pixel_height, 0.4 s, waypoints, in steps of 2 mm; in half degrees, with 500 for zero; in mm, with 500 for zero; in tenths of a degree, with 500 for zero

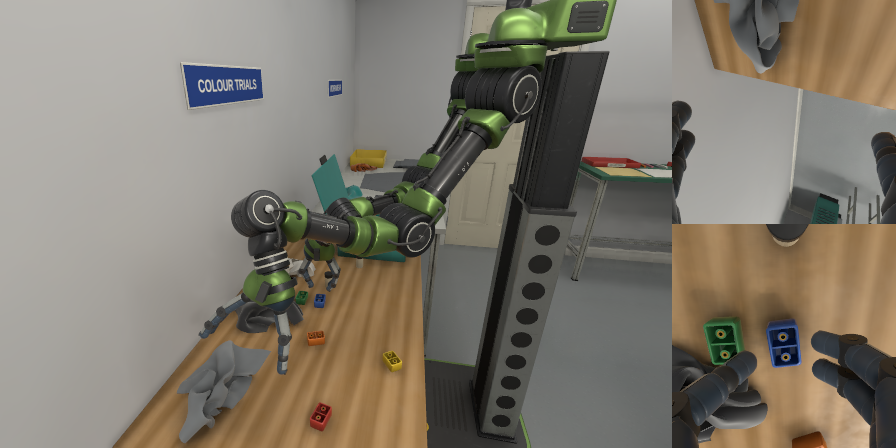R -50 568 898, 0 100 0, 99 0 -15, 40, tips 0 -29 146, 12 28 147, -12 28 147. L -162 435 485, -40 88 -26, 91 33 -26, 126, tips 0 75 145, 12 -74 147, -12 -74 147. Base. Camera 1494, 0 38 92, 100 0 0

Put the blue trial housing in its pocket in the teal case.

R319296442500497501501t500500500i500500500m500500500 L244346529500500500500 B500500500
